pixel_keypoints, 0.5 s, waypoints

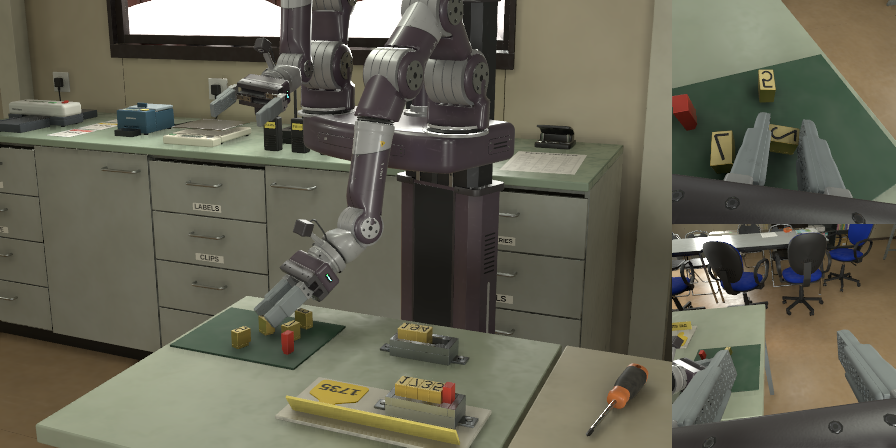R -188 -214 1747, -45 51 -73, -89 -22 40, 94. L -112 151 1516, -69 66 -28, -54 -21 82, 27. Base. Camera 578, -1 -96 -26

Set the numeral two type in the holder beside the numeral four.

R434296500 L482539495429608488435614502 B500500500
